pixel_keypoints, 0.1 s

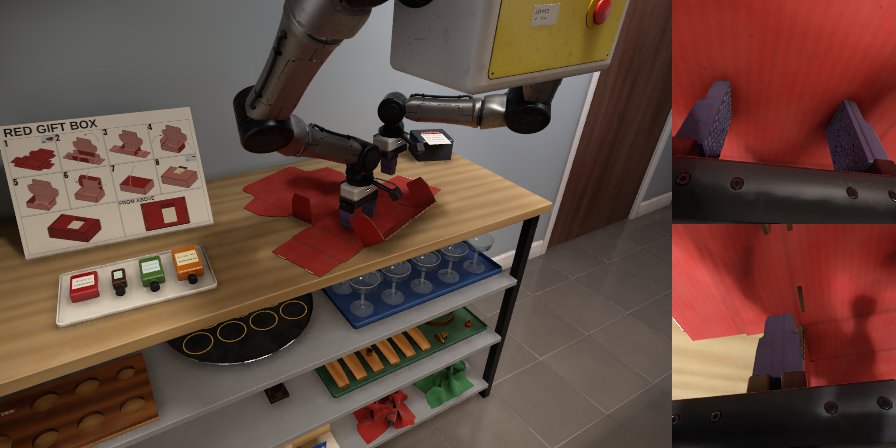R 147 -154 1296, -2 86 51, -65 38 -66, 0. L 58 -19 1207, -2 86 52, -65 39 -66, 80. Base. Camera 622, 2 -86 -52

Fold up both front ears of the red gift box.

R541353528542410529536415525 L523432503508506501533482505
